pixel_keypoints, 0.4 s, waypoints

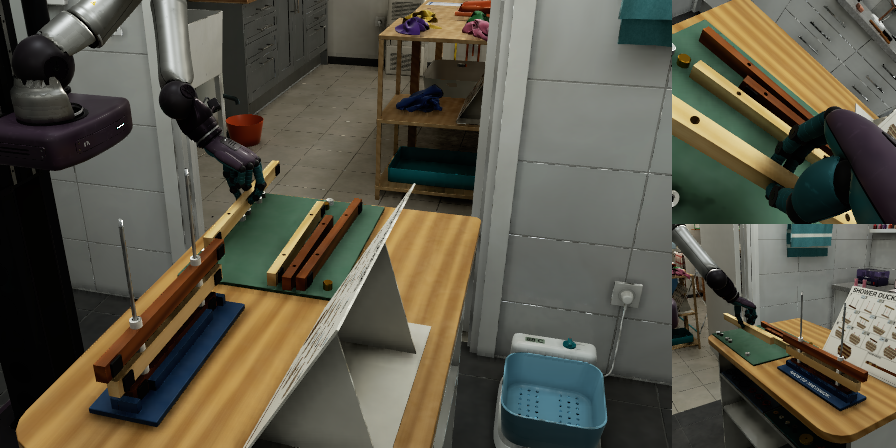R -189 -59 1458, 5 90 42, 97 6 -24, 13, tips 15 32 124, 23 60 125, 7 60 125, -10 42 56, -22 41 51. Base. Camera 689, 0 -90 -44

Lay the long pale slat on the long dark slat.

R370331387373423390383424392t501516495i499492497m499492497r500500500l501499500 B500500500
